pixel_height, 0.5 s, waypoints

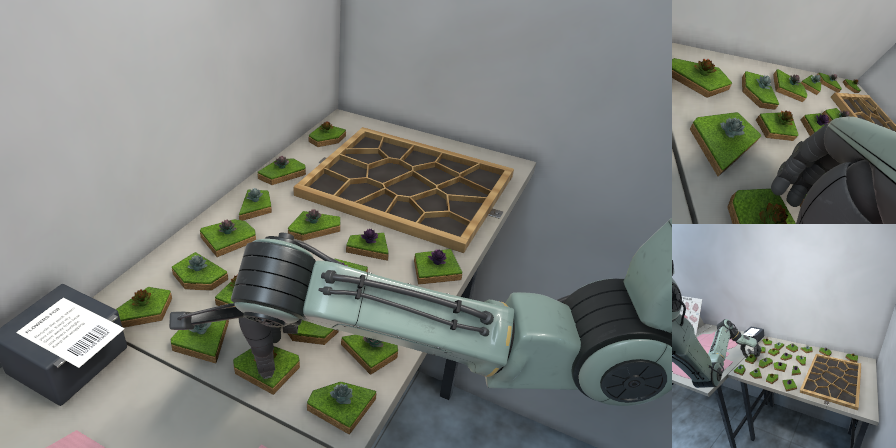R -83 629 569, 0 100 0, -10 0 100, 40, tips 20 26 148, 30 85 150, 8 85 150, -13 48 80. Base. Camera 671, 1 59 80, 100 -2 0

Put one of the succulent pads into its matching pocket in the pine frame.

R266352036500500500499t500500500i500500500m500499500r500500500
